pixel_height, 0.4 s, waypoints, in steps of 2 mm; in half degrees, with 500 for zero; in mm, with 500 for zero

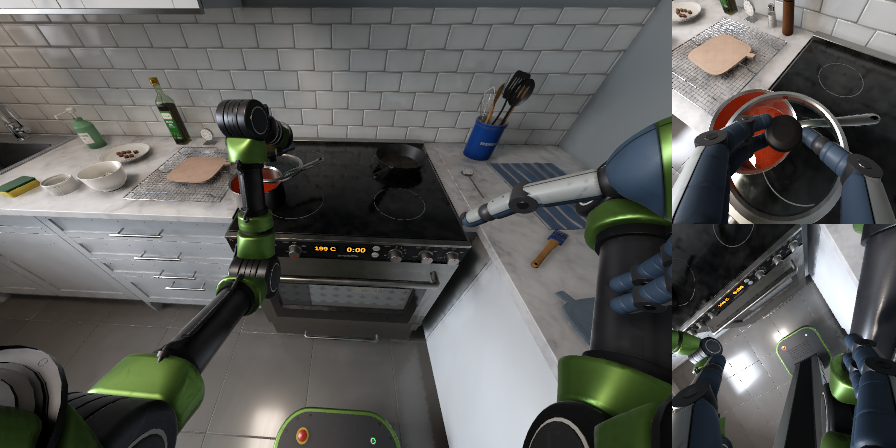R 211 176 139, -6 96 27, 85 19 -50, 126, tips 0 -75 146, 12 74 147, -12 74 147. L -193 322 629, -34 69 64, 91 6 42, 29, tips 0 26 144, 12 -21 146, -12 -21 146. Camera 1431, 0 70 71, 100 0 0

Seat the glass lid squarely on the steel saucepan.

R547251627500500500500 L249152551501480501485t500473489i500523490m500518493
